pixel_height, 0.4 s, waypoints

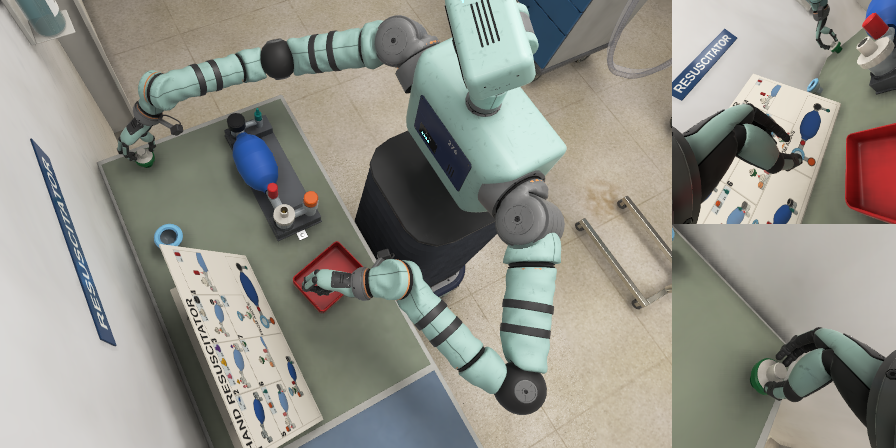R -395 1099 637, 1 100 0, -89 0 -47, 33, tips 12 16 104, 20 62 105, 5 62 105. L 38 1019 272, -40 91 -9, 91 39 -14, 13, tips 13 -22 105, 13 -57 105, 6 -37 62. Base. Camera 1156, 8 92 38, 100 -8 0

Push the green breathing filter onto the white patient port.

R141152051500500500499t500501500m500500499 L313289137500500500501t500500500i500500500m500500499 B500500500
